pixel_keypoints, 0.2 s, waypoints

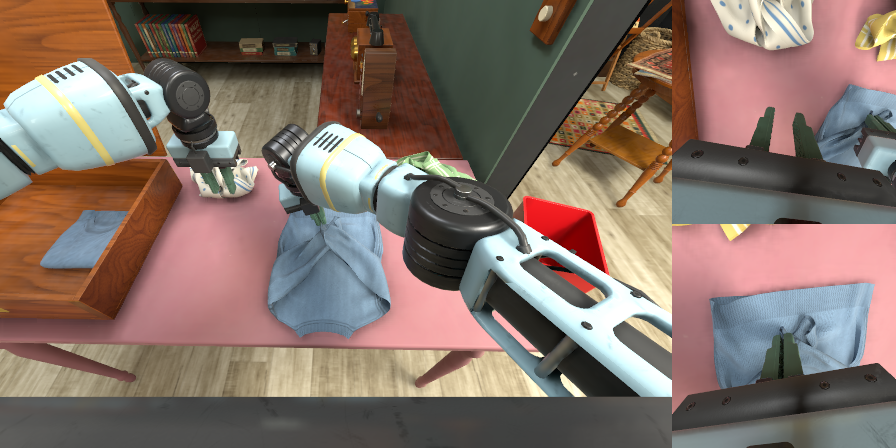R -38 -12 649, 22 56 80, 96 -26 -8, 3. L -240 -79 584, 1 61 79, 100 0 -1, 26. Base. Head 0 52. Camera 536, 0 -62 -79

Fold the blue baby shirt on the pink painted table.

R468441501480493501486490502 L365371500 B500500500
